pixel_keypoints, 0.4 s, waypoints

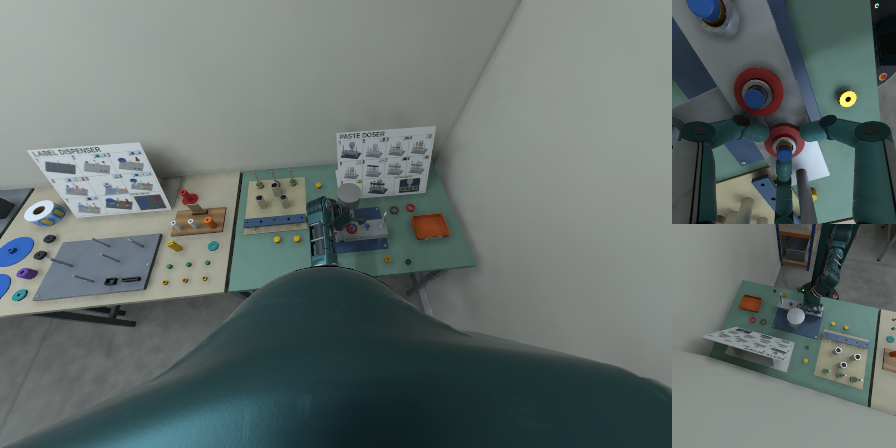R 4 27 890, 0 49 87, -73 60 -34, 38, tips 0 -27 136, 24 14 135, -24 14 135. Base. Camera 873, 0 -49 -87

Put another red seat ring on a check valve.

R500485500504503498496513503t500499500i500500500m500500500 B500500500
